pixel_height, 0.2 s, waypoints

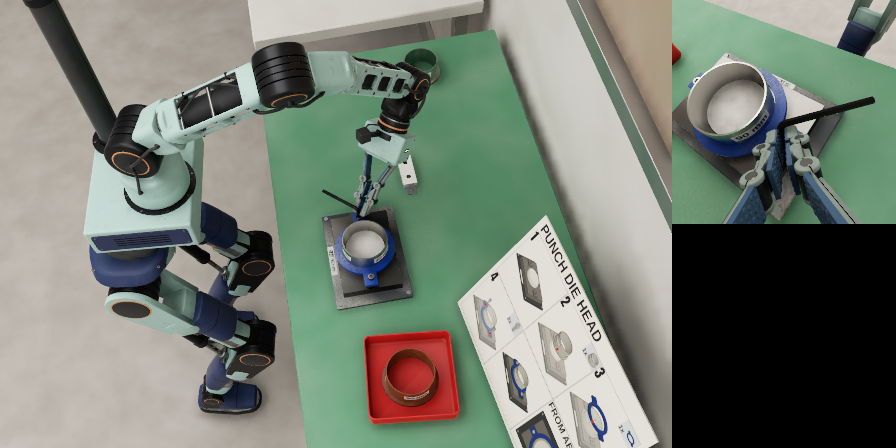R -52 1379 906, -37 77 -52, -82 0 58, 5. Base. Camera 1446, -7 85 53, 100 8 0

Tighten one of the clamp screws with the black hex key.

R362204068500500500515 B500500500
